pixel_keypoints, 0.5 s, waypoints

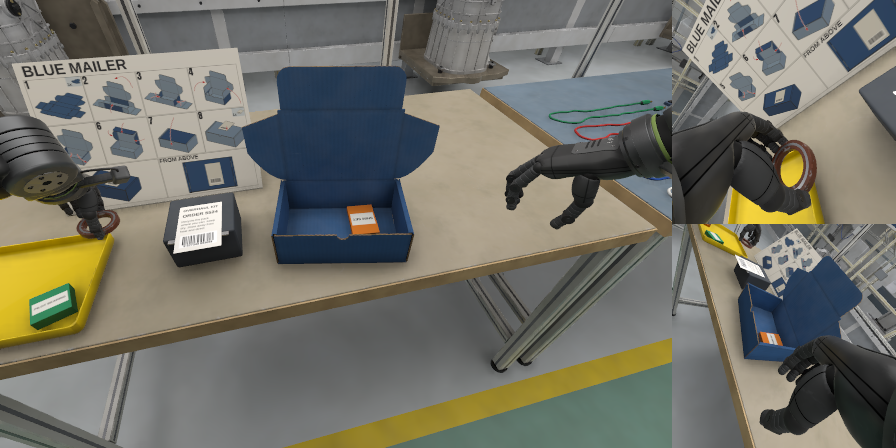R 268 -18 425, -4 68 73, -77 -49 41, 43, tips 13 11 104, 18 67 105, 3 67 105, -10 68 102, -23 70 92. L -403 -6 534, -11 75 66, 51 61 -61, 55, tips 13 -7 104, 18 -75 105, 3 -75 105, -10 -68 102, -23 -70 92. Base. Head 0 45. Camera 474, 0 -71 -71

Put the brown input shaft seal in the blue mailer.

R753360499724497497672462502t500500500i500501500m500500500r500500499 L299385467313495490334460483t501480498i499514500m500508500r500500500l500500500 B500500500
